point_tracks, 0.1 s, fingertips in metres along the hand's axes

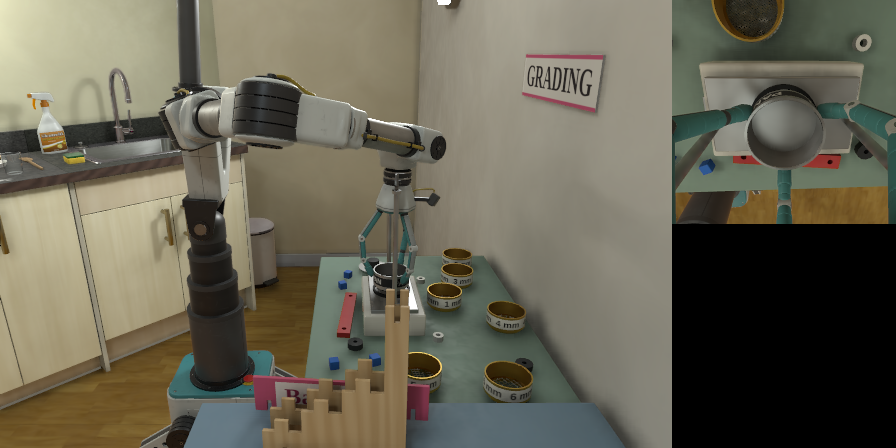R 125 108 1111, -2 96 29, -52 23 -82, 73, tips 0 -41 199, 38 22 199, -38 22 199. Base. Camera 569, -2 -95 -33
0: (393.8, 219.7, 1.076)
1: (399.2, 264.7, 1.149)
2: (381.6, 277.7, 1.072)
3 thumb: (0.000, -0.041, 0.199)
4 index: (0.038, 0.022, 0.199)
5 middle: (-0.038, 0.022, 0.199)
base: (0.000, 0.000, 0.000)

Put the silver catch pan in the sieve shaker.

0: (393.8, 223.3, 1.079)
1: (398.0, 268.9, 1.146)
2: (383.2, 280.0, 1.081)
3 thumb: (0.000, -0.023, 0.196)
4 index: (0.010, 0.007, 0.192)
5 middle: (-0.011, 0.008, 0.193)
